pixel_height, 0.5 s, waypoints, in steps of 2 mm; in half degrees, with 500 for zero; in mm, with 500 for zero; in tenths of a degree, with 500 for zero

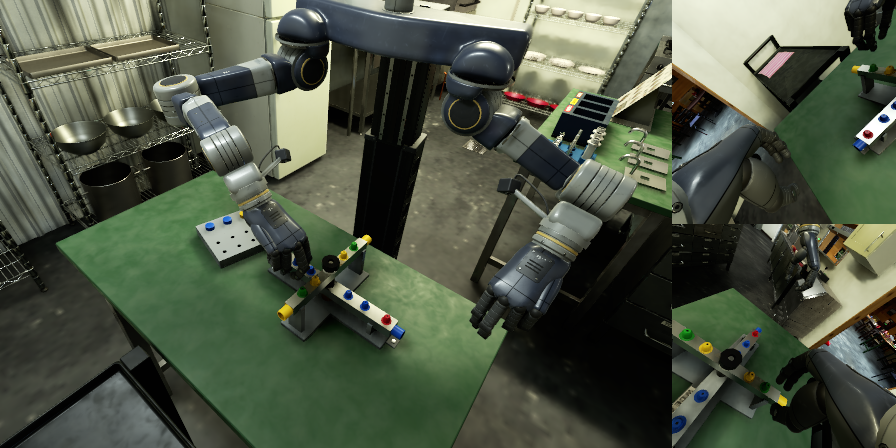R -57 509 479, 3 100 -3, 79 -4 -62, 26, tips 15 27 125, 24 68 126, 6 66 125, -10 40 66, -22 39 60. L 277 468 349, -1 100 0, 75 1 66, 37, tips 15 -21 125, 23 -72 125, 6 -73 125, -10 -40 66, -21 -39 60. Base. Camera 1527, 4 64 77, 100 -6 0

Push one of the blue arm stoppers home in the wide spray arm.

R288265509500500500546t500461498i493538498m499478452r500500500l500500500 L490316529500500500500t500501500i500500500m500500500r500500500l500500500 B500500500
